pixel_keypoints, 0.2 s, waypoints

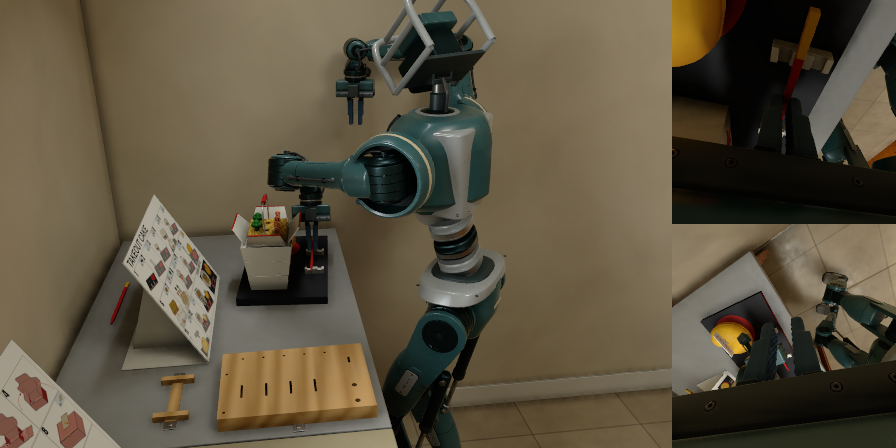R 60 -314 1929, 2 93 38, 98 5 -19, 16. L -69 64 1858, 3 100 8, 100 -3 0, 6. Base. Camera 836, -2 -92 -38

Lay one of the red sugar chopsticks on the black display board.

R518284500513344500524344500 L471472504479533504467534504 B500500500
